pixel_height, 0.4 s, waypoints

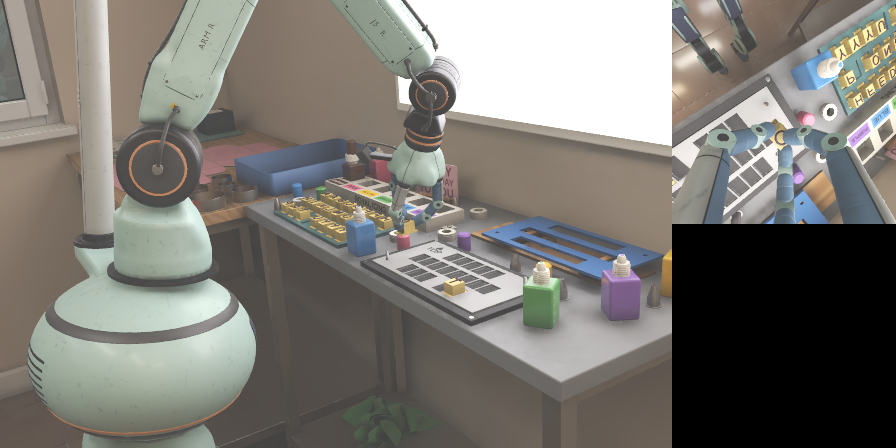R 85 386 1174, -21 93 31, 55 -15 82, 15, tips 0 -20 146, 6 4 142, -16 11 146. Base. Camera 471, -3 31 95, 100 9 0

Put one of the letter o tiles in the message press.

R428238075496500500486t500509496i499500499m506488495 B500500500
